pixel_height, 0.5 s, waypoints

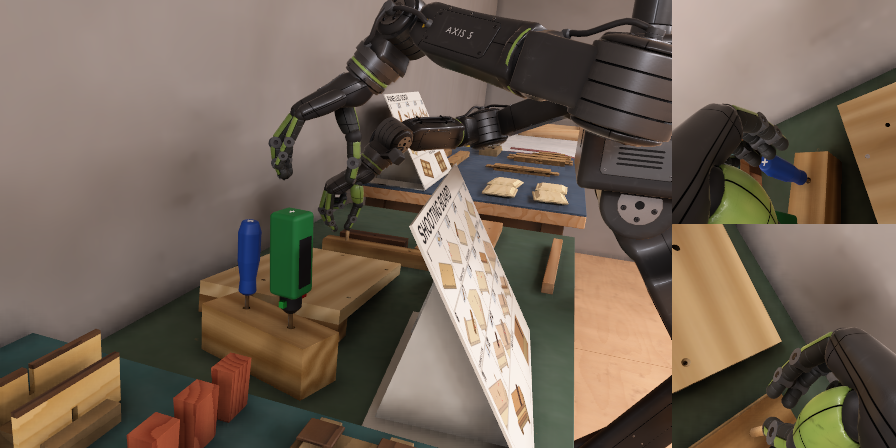R 34 342 1262, 0 100 2, -99 0 -17, 14, tips 15 33 124, 24 62 126, 6 62 125, -10 40 66, -21 39 59. L -14 146 813, 0 100 1, 99 0 -15, 73, tips 15 -3 124, 21 -91 126, 4 -91 125, -12 -91 122, -28 -93 108. Base. Camera 408, 2 26 97, 100 -7 0

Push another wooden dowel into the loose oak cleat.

R341235039501500499502t501499501i500500500m500500500r500500500l500500500 L318170262500500500501i500500500m500500500r500500500l500500500 B500500500
